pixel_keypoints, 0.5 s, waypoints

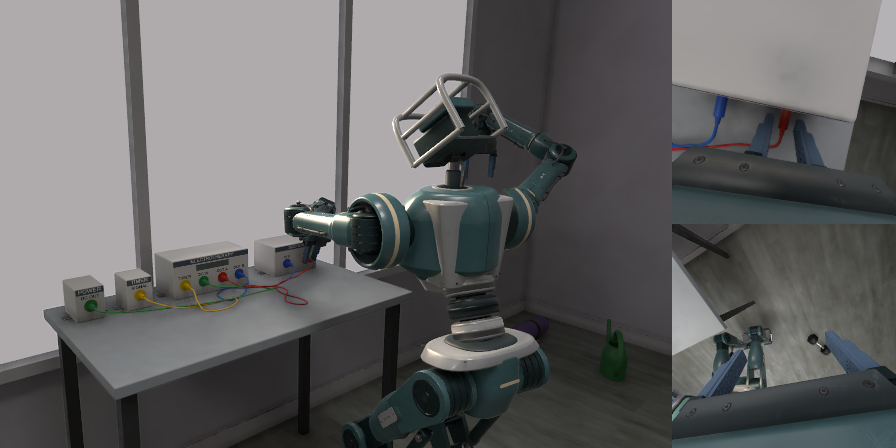R 489 -169 1787, -2 98 21, 87 -8 49, 110. L -95 121 1857, -27 84 47, 75 -12 66, 29. Base. Camera 562, 2 -98 -21

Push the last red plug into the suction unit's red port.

R643373500626426500653424500 L482502496480542499467546495 B501500500
